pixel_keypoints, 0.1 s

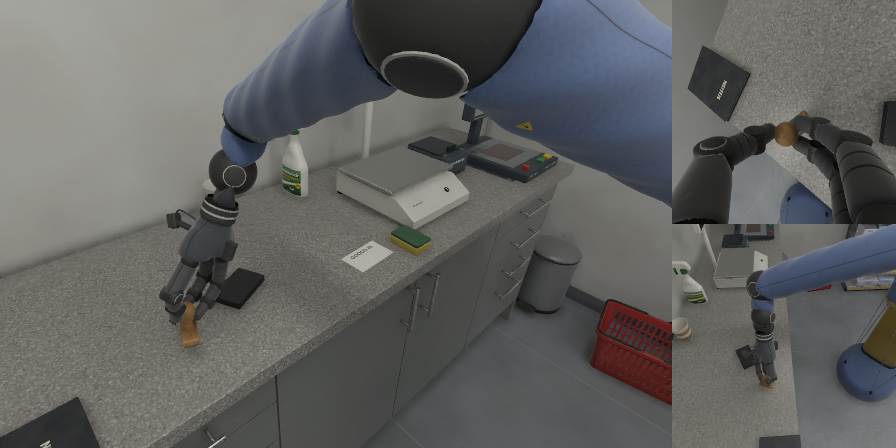R -266 150 713, -38 90 23, 29 -12 95, 20, tips 0 -21 176, 15 21 178, -15 22 178. Camera 629, 3 -85 -52

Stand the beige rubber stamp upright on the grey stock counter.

R348566447324665453333656435t500510497i500491497m500490497
